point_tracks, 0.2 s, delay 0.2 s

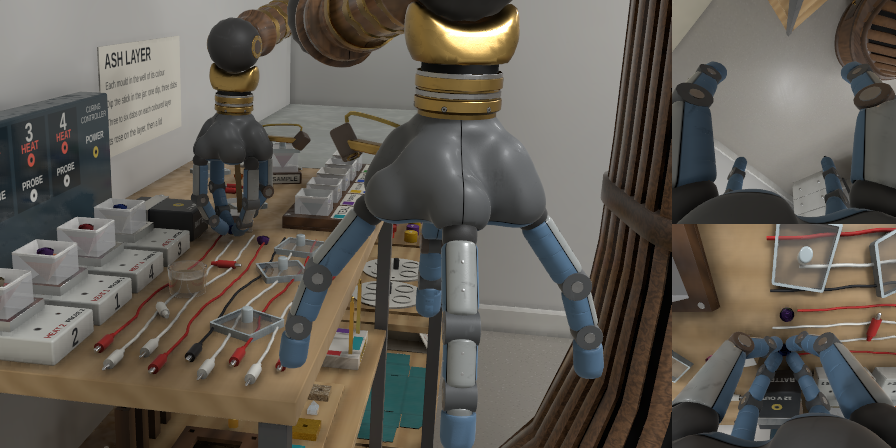R -166 -2 1331, -4 96 29, -82 13 -55, 15, tips 0 -17 178, 17 0 178, 0 18 178, -17 0 178. L 79 96 618, -3 96 27, 2 -27 96, 195, tips 0 110 179, 110 0 179, 0 -110 179, -110 0 179. Camera 399, 3 -96 -27
0: (232.8, 149.0, 1.297)
1: (241.8, 220.6, 1.341)
2: (222.4, 223.4, 1.321)
3: (0.000, -0.017, 0.178)
4: (0.017, 0.000, 0.178)
5: (0.000, 0.018, 0.178)
6: (-0.017, 0.000, 0.178)
10: (450.0, 196.0, 0.585)
11: (427.7, 299.1, 0.721)
12: (456.4, 424.2, 0.514)
13: (0.000, 0.110, 0.179)
14: (0.110, 0.000, 0.179)
15: (0.000, -0.110, 0.179)
16: (-0.110, 0.000, 0.179)

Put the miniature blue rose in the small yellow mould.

0: (236.7, 94.5, 1.284)
1: (241.8, 169.0, 1.324)
2: (230.4, 170.2, 1.313)
3: (0.000, -0.014, 0.177)
4: (0.013, 0.000, 0.175)
5: (0.000, 0.013, 0.175)
6: (-0.012, 0.000, 0.176)
10: (449.9, 196.1, 0.585)
11: (427.6, 299.1, 0.722)
12: (456.2, 424.2, 0.515)
